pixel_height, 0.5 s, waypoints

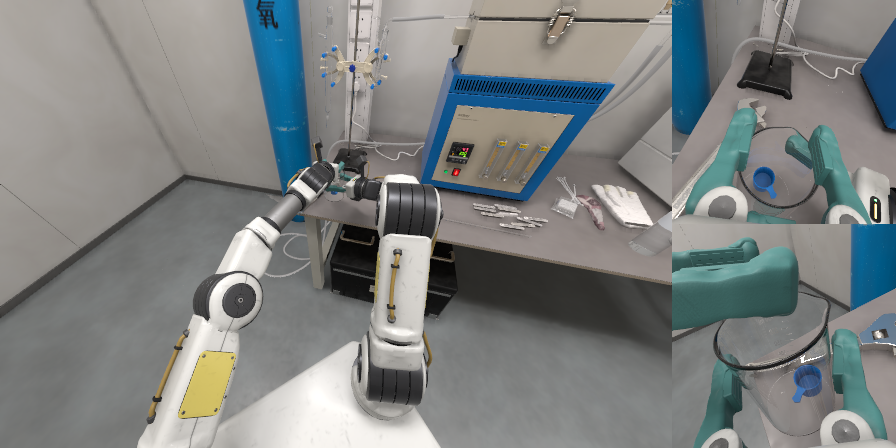R 0 433 646, -80 18 58, 59 0 81, 70. L -12 371 651, 26 26 93, 96 0 -27, 42. Camera 557, 0 70 72, 100 0 0

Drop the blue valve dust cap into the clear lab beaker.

R363168112501562500491 L314171201494498502500
